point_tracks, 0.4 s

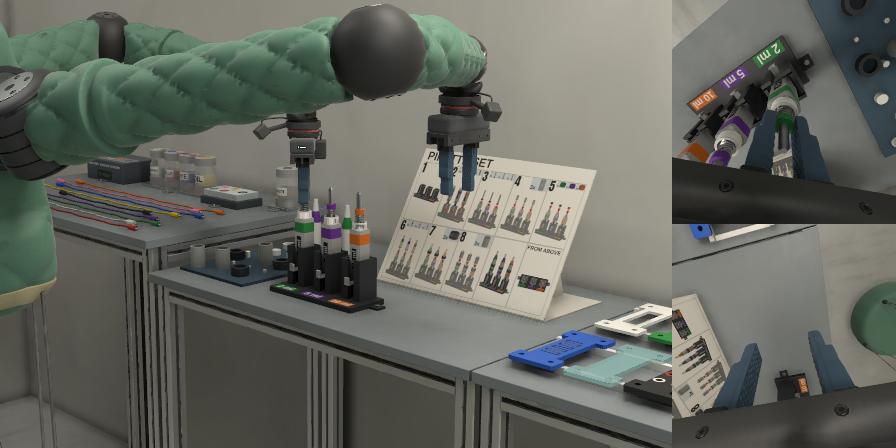R 203 -64 1862, 0 98 21, -71 14 -69, 46. L -64 -55 2221, 0 98 21, 3 -21 98, 16. Camera 591, 0 -98 -20
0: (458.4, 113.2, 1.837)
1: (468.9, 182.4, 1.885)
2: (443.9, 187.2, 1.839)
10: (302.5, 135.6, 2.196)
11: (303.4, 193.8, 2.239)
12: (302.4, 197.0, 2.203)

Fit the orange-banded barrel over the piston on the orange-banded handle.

0: (458.0, 112.7, 1.837)
1: (468.7, 182.0, 1.884)
2: (443.6, 186.8, 1.839)
10: (302.4, 135.8, 2.197)
11: (303.4, 193.3, 2.245)
12: (302.0, 197.8, 2.197)
